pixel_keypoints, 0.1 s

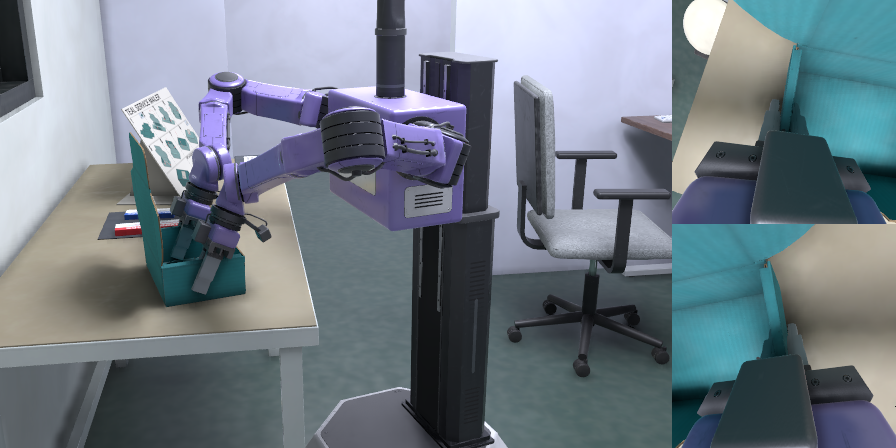R -347 60 1656, -39 91 14, -38 -29 88, 13. L -260 115 1443, -39 92 7, -36 -22 90, 15. Base. Camera 585, -2 -95 -31

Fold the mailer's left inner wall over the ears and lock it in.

R362469500342546502340540499 L387518504362599507366609498 B500500500
